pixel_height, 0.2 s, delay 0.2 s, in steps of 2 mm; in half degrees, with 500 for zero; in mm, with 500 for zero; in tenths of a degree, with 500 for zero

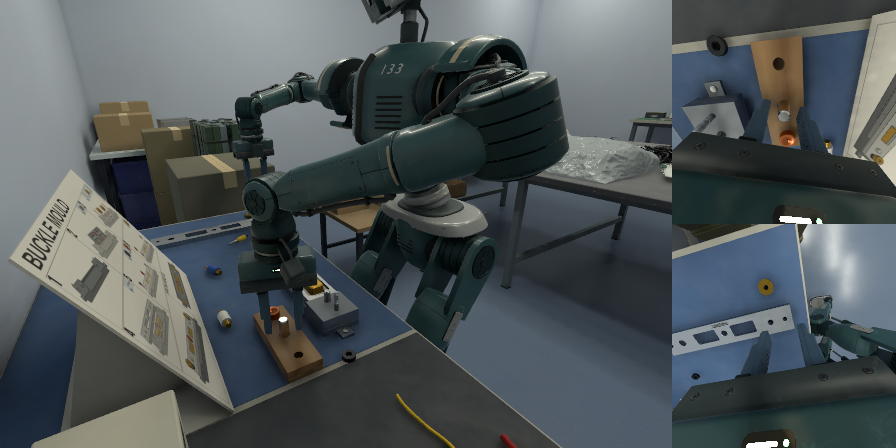R -247 254 1041, 0 100 0, 87 0 50, 37. L -93 345 463, 0 100 -1, -98 0 -18, 37. Base. Camera 1188, -1 36 93, 100 3 0

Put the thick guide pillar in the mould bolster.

L282321421500501500463 B500500500
